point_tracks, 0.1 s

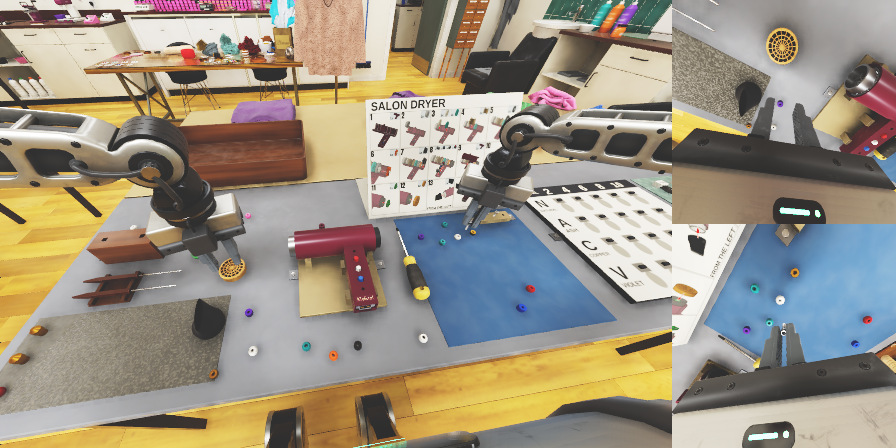R 305 -8 506, 1 68 73, 88 34 -33, 8. L -197 64 396, 0 68 73, 93 -28 25, 27. Base. Head -8 47. Camera 455, 0 -68 -73
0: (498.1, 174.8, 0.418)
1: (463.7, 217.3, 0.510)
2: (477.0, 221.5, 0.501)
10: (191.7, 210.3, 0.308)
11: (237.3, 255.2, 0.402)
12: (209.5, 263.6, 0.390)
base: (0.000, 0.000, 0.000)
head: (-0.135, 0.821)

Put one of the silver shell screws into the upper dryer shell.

0: (478.9, 182.8, 0.393)
1: (447.6, 226.9, 0.483)
2: (457.6, 229.4, 0.478)
10: (191.5, 210.4, 0.308)
11: (237.3, 255.1, 0.402)
12: (209.4, 263.5, 0.390)
